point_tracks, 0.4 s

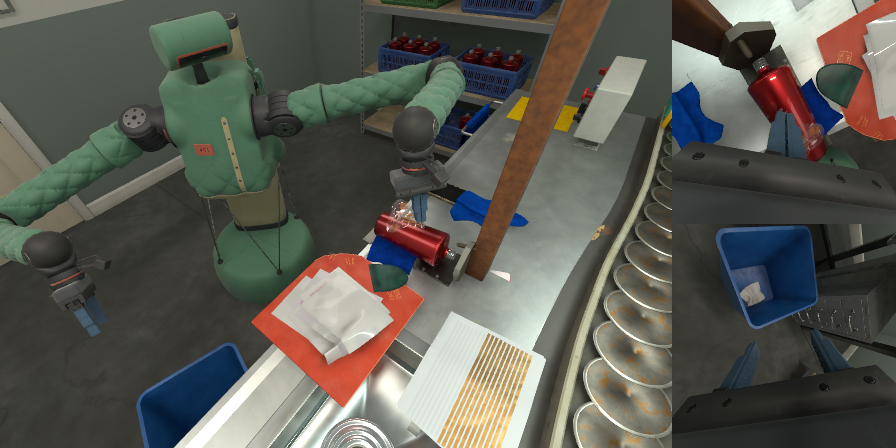R -585 246 796, 35 90 26, 43 9 -90, 70. L 196 -19 755, 20 81 55, -97 22 2, 1. Camera 1441, -6 -70 -71
0: (69.2, 281.7, 0.764)
1: (101.1, 316.8, 0.836)
2: (92.8, 330.3, 0.755)
10: (416.2, 168.3, 0.689)
11: (414.8, 215.9, 0.755)
12: (423.6, 213.8, 0.755)

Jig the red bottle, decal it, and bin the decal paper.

0: (69.1, 281.8, 0.764)
1: (100.9, 316.8, 0.836)
2: (92.5, 330.3, 0.755)
10: (419.6, 174.3, 0.694)
11: (418.9, 221.5, 0.758)
12: (427.1, 219.2, 0.759)
